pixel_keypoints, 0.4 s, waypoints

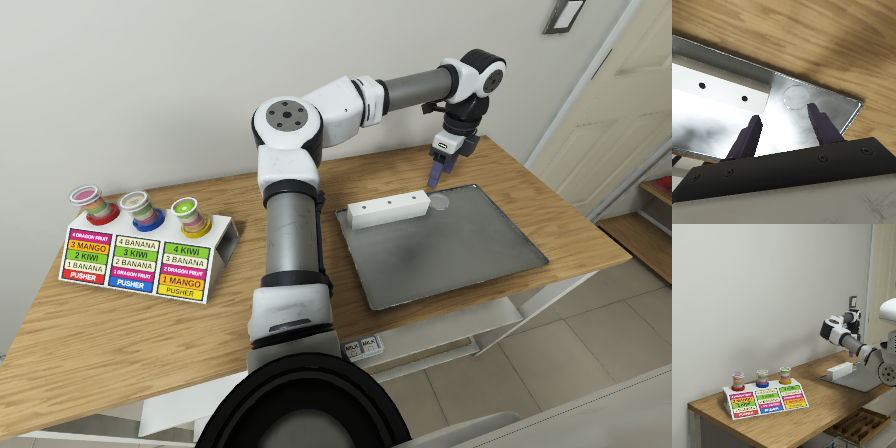R 251 -118 636, 0 66 76, 68 -55 48, 64. Base. Head -15 49. Camera 506, 0 -66 -75

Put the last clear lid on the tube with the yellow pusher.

R620392590597463580612439576
